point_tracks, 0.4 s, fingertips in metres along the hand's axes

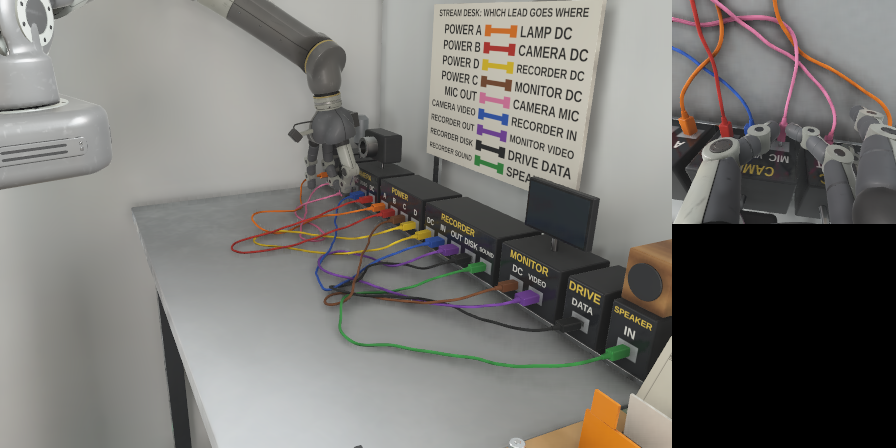R 12 -86 1305, 16 92 35, -47 -25 85, 6, tips 0 -17 175, 30 94 176, 0 12 177, -30 94 176. Base. Camera 1267, 0 -94 -34
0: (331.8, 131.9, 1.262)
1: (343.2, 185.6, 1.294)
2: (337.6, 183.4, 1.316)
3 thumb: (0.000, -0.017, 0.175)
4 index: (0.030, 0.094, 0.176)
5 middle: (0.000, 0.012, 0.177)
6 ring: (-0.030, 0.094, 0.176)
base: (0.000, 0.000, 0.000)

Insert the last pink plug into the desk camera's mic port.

0: (334.6, 131.5, 1.265)
1: (345.2, 184.8, 1.300)
2: (340.9, 183.1, 1.316)
3 thumb: (0.000, -0.005, 0.171)
4 index: (0.030, 0.094, 0.177)
5 middle: (0.000, -0.006, 0.169)
